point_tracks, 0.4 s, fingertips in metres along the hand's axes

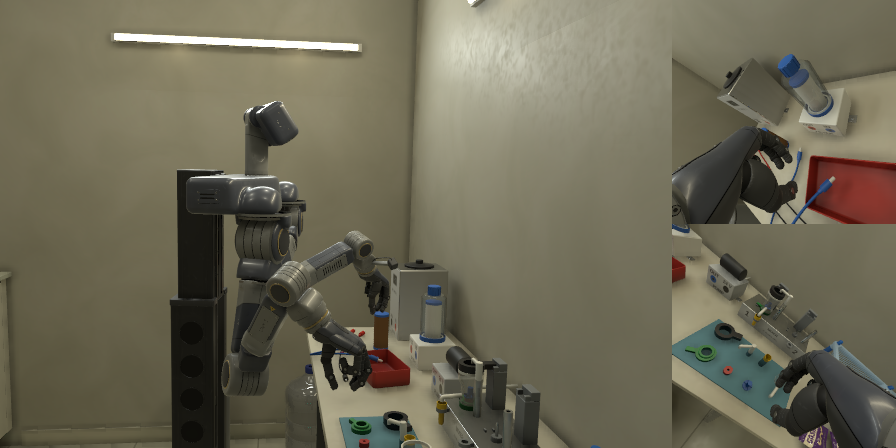R 16 318 1098, -2 99 10, 99 0 14, 23, tips 15 28 124, 24 66 126, 7 66 125, -10 40 66, -21 40 59. L 124 258 1673, -8 99 14, -57 7 -82, 24, tips 15 -27 124, 24 -66 125, 6 -66 125, -10 -40 66, -21 -39 59. Base. Camera 622, 2 -99 -10
0: (344.2, 323.3, 1.086)
1: (332.5, 382.2, 1.095)
2: (353.8, 381.3, 1.101)
3 thumb: (0.015, 0.028, 0.124)
4 index: (0.024, 0.066, 0.126)
5 middle: (0.007, 0.066, 0.125)
6 ring: (-0.010, 0.040, 0.066)
7 little: (-0.021, 0.040, 0.059)
10: (379.3, 269.4, 1.656)
11: (371.9, 309.1, 1.655)
12: (379.2, 306.3, 1.691)
13 thumb: (0.015, -0.027, 0.124)
14 index: (0.024, -0.066, 0.125)
15 middle: (0.006, -0.066, 0.125)
16 ring: (-0.010, -0.040, 0.066)
17 little: (-0.021, -0.039, 0.059)
base: (0.000, 0.000, 0.000)

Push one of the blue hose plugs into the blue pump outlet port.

0: (344.3, 323.4, 1.086)
1: (332.6, 382.2, 1.095)
2: (353.8, 381.4, 1.101)
5 middle: (0.007, 0.065, 0.125)
10: (378.4, 297.3, 1.662)
11: (370.6, 337.0, 1.659)
12: (375.3, 333.2, 1.699)
14 index: (0.024, -0.066, 0.126)
